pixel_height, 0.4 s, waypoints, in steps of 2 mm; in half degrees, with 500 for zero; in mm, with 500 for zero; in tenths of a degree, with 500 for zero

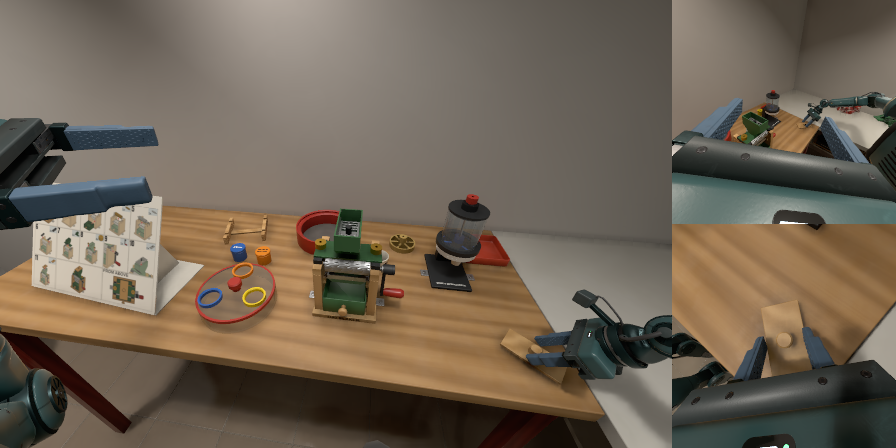R 433 526 304, -39 82 41, 74 1 68, 51. L -190 85 239, 90 7 44, 43 12 -90, 110. Base. Camera 1437, 0 56 83, 100 0 0

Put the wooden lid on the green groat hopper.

R537350454500500500500 L137158676 B500500500
